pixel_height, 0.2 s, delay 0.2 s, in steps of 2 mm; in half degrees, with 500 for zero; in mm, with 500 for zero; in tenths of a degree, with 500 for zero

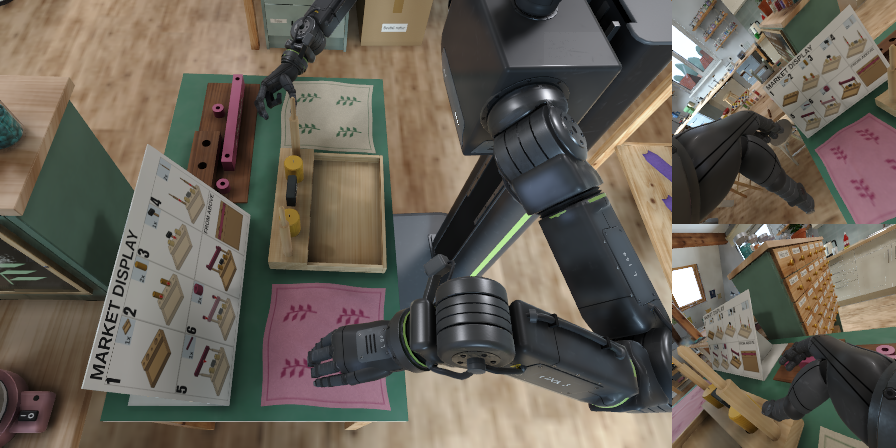R -103 738 688, 18 40 -90, -98 5 -17, 51, tips 13 7 104, 20 72 106, 5 71 105, -8 34 53, -18 34 48. L 46 559 109, 0 100 0, 100 0 6, 81, tips 13 10 103, 18 -89 104, 3 -90 105, -11 -90 102, -24 -88 86. Base. Camera 1644, 4 88 47, 100 -4 0

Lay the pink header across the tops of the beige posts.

R261109441543505506501t500499500i500500500m500500500r500500502l500500501 L353352543500500500500 B500500500
